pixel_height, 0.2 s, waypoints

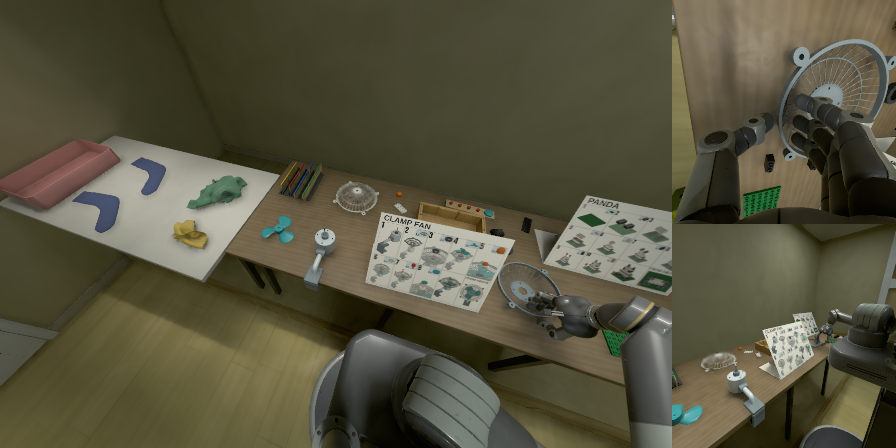R 705 794 221, 6 95 30, 18 -31 93, 24, tips 0 -25 176, 30 22 178, 0 22 178, -30 22 178. Base. Camera 851, 0 79 61, 100 0 0

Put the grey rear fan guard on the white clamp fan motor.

R541314054500500500501t500500501i500500500m500500500r500500500 B500500500
